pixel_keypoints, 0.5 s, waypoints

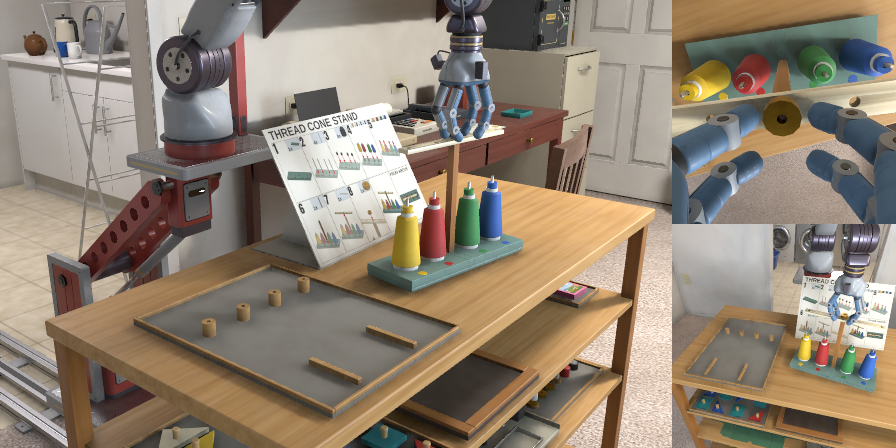R 239 -177 1421, 0 95 32, 83 -18 53, 32, tips 18 -24 147, 18 24 147, -18 24 146, -18 -24 146. Base. Camera 564, 0 -95 -32

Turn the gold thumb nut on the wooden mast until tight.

R629263512629361506621354517t500500500i500500500m500500500r500500500 B500500500
